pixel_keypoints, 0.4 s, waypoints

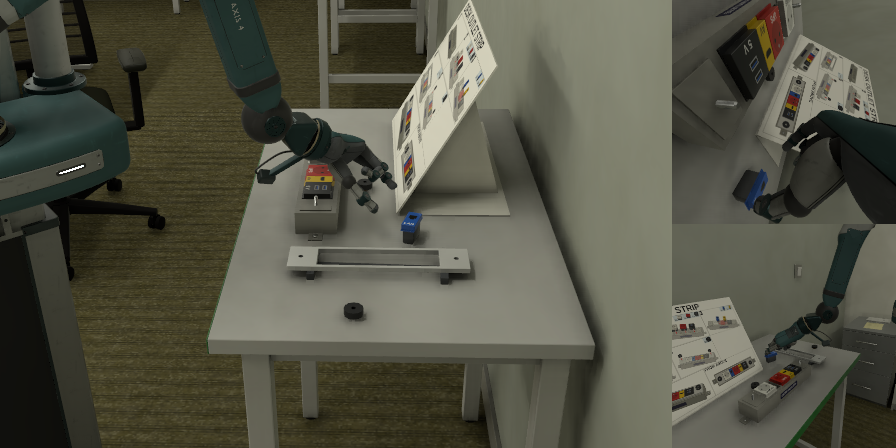R 73 -49 1366, 67 74 10, 40 -47 79, 45, tips 15 5 124, 15 87 125, 6 43 74. Base. Camera 1536, -2 -88 -48

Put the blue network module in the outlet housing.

R521404501562499499576475496t500500500i500500500m500500499 B500500500
